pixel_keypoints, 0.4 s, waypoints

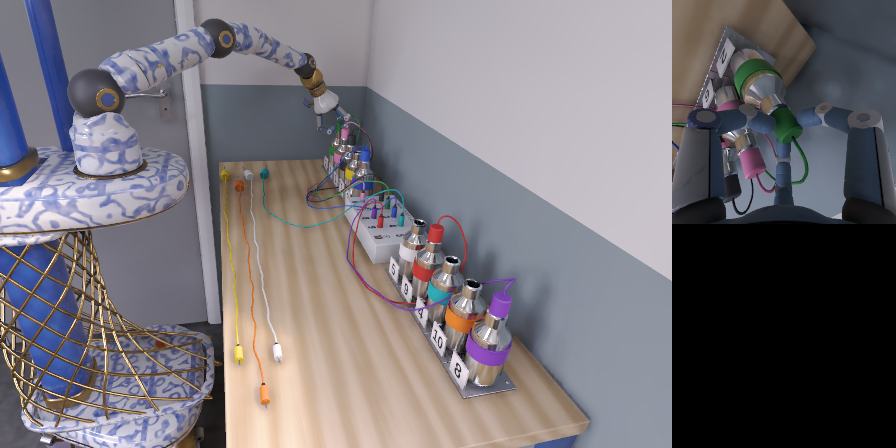R 16 -335 1501, 46 68 57, 82 -58 3, 27, tips 0 -19 124, 20 13 132, -19 10 132. Base. Camera 559, 6 -88 -47

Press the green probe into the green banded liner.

R488315500497366500512350501t500488507i505503500m494504500 B500500500
